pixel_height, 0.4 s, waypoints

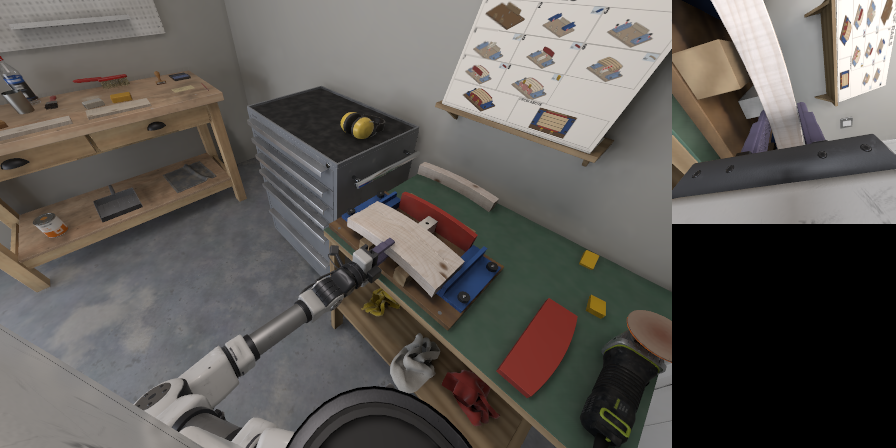R 148 572 477, 76 -1 65, 0 -100 -2, 37. Base. Head 22 45. Camera 663, 0 71 71, 100 0 0

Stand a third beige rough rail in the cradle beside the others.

R390245092500500499491 B500500500 E500500
